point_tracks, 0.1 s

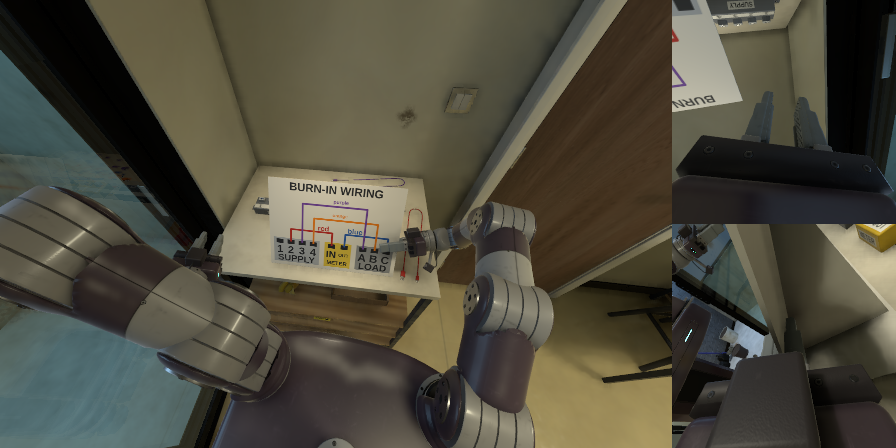R 152 73 760, -97 14 17, 11 -36 93, 7. L -318 41 606, -7 -60 80, -95 -19 -23, 29. Base. Head 13 51. Camera 736, 0 -63 -78
0: (421.2, 240.9, 0.739)
1: (382.7, 247.6, 0.747)
2: (382.1, 243.8, 0.772)
10: (191.6, 275.1, 0.511)
11: (200.5, 237.3, 0.601)
12: (220.9, 240.6, 0.612)
base: (0.000, 0.000, 0.000)
head: (0.224, 0.893)

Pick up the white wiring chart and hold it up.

0: (421.8, 240.1, 0.733)
1: (382.9, 246.3, 0.745)
2: (382.5, 243.4, 0.763)
10: (191.6, 275.3, 0.511)
11: (200.5, 237.4, 0.601)
12: (220.9, 240.7, 0.612)
